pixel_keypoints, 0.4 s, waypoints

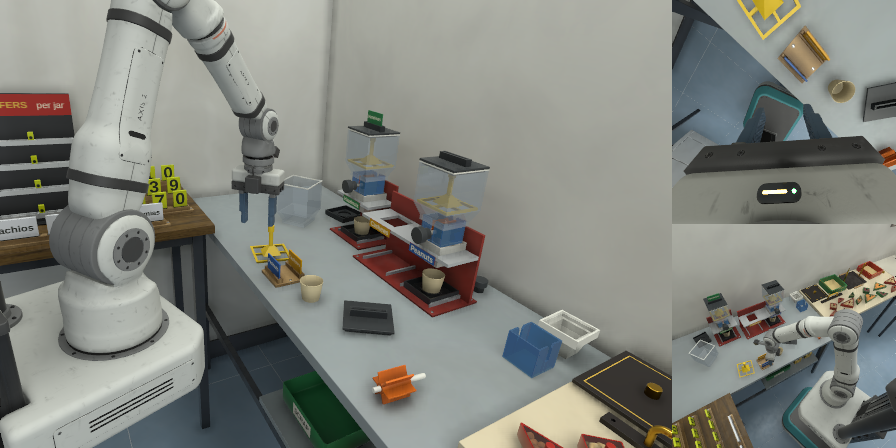R -184 -12 1070, -8 92 38, 98 13 -13, 55. Base. Camera 585, 7 -92 -38

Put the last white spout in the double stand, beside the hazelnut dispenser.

R422418500 B503504390
